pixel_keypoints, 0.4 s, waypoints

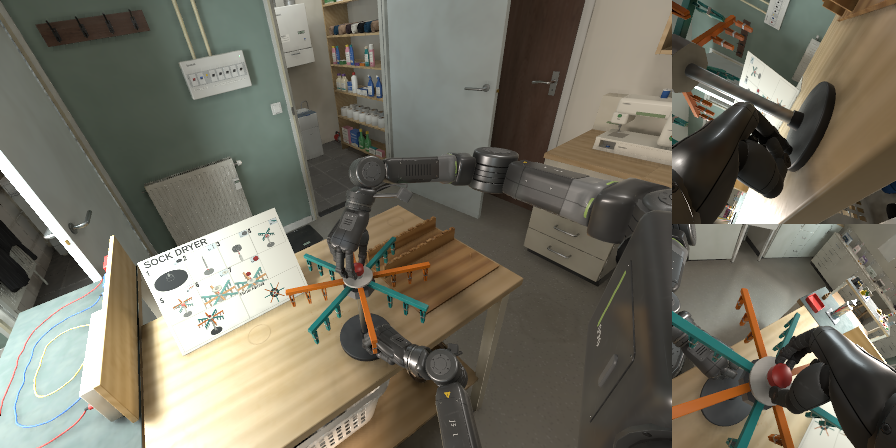R 48 102 720, 15 82 56, -58 53 -62, 28, tips 15 25 125, 24 69 126, 6 68 125, -10 40 66, -21 39 60. L 91 332 810, -53 58 62, 44 81 -38, 0, tips 21 -44 80, 17 -50 125, 6 -43 75, -10 -40 66, -22 -38 60. Base. Camera 758, -15 -82 -56

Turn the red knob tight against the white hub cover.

R513502501525560484514566518t504527491i498487496m499488495r500500497l501500497 L563665505535695504532684504t500500500i501503498m500500501r500500500l500500500 B500500500
